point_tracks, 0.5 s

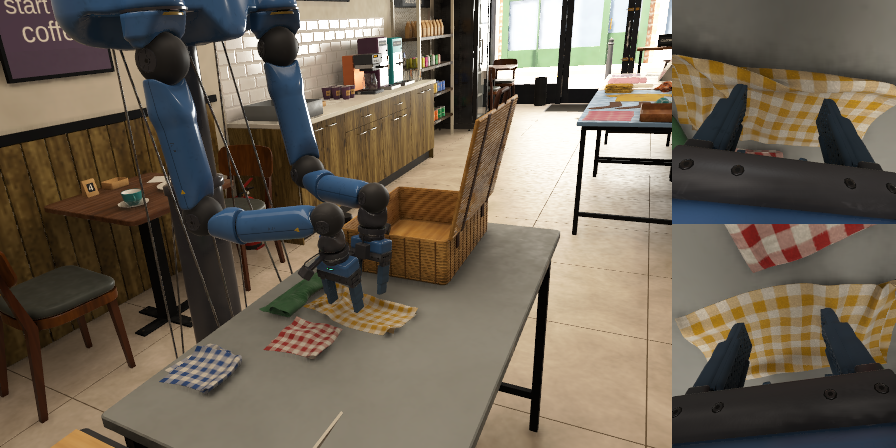R 22 184 1231, 18 87 46, -77 -16 62, 68. L 83 154 1301, -4 98 22, 77 17 -61, 68. Base. Camera 1451, -7 -94 -34
0: (335.1, 258.0, 1.177)
1: (359.0, 304.9, 1.204)
2: (330.2, 295.6, 1.258)
10: (370.5, 237.9, 1.276)
11: (382.4, 288.2, 1.275)
12: (354.0, 279.9, 1.328)
base: (0.000, 0.000, 0.000)

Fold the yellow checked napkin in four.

0: (337.3, 268.0, 1.195)
1: (360.7, 314.2, 1.221)
2: (332.6, 304.3, 1.277)
10: (369.7, 249.1, 1.283)
11: (381.3, 299.2, 1.281)
12: (353.5, 290.4, 1.336)
